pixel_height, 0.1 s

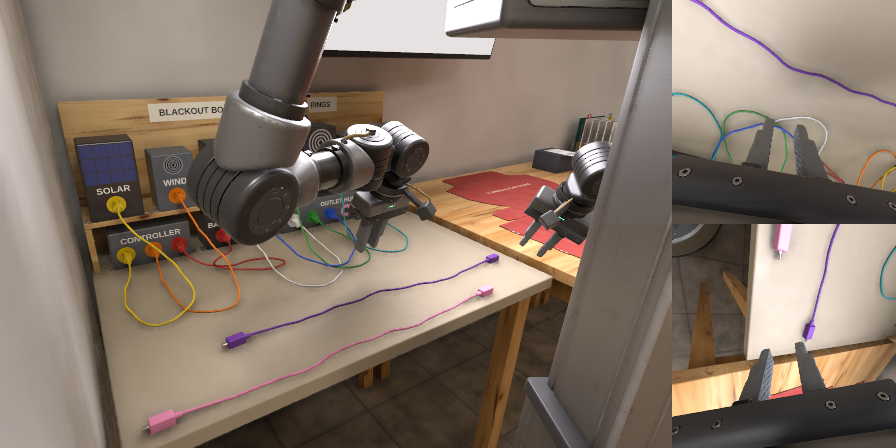R 409 350 762, -15 87 47, -79 -39 48, 28. L 66 339 737, -20 94 26, -76 1 -65, 25. Base. Camera 437, 1 38 93, 100 -2 0

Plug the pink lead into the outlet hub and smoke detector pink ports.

R525249080495504490500 L346254089495481497500 B500500500
